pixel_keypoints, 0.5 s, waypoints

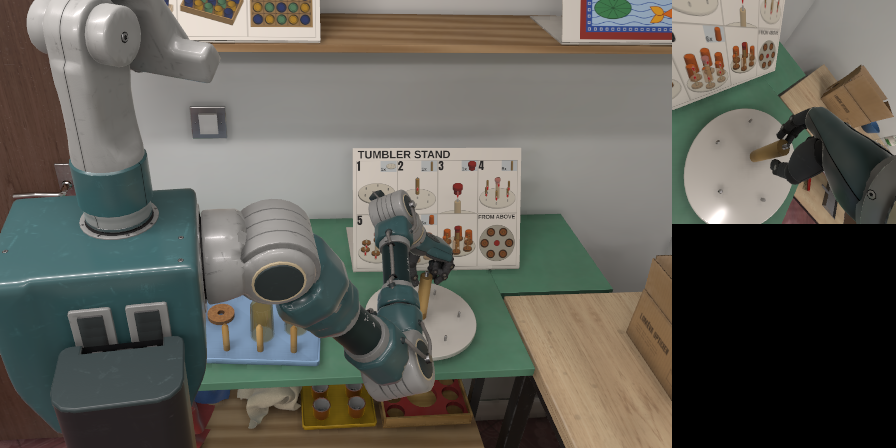R 192 116 1334, -3 85 53, 93 -18 33, 33, tips 15 23 124, 24 71 126, 6 70 125, -10 42 59, -22 41 54. Base. Camera 1867, 4 -83 -56

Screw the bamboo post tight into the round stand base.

R595509500589593488588567512t500500500i500500500r500499506l501498505 B500500500
